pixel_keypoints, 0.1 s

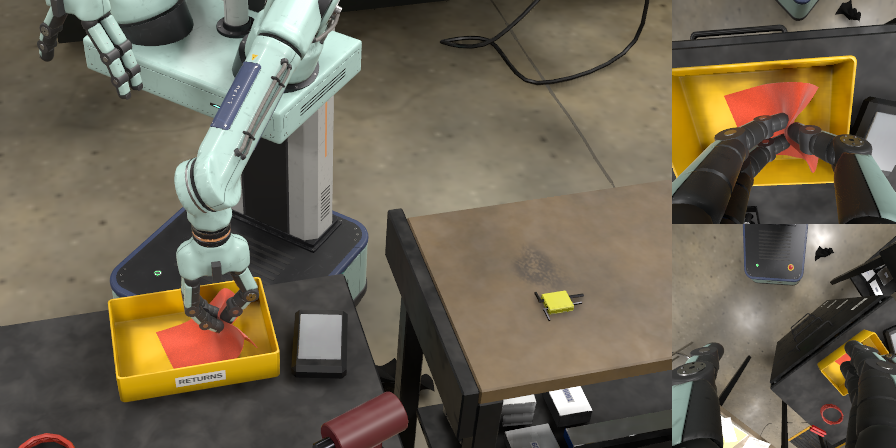R -417 -263 1877, -1 75 66, 85 36 -39, 152, tips 0 -92 177, 15 90 178, -15 90 178. L -195 151 1839, -2 75 66, 97 -13 18, 0, tips 0 16 174, 15 -2 177, -15 -2 177. Camera 1405, 1 -75 -66

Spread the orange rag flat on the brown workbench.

R242171500 L373524482382606483370608483t500489496i500510495m500509496
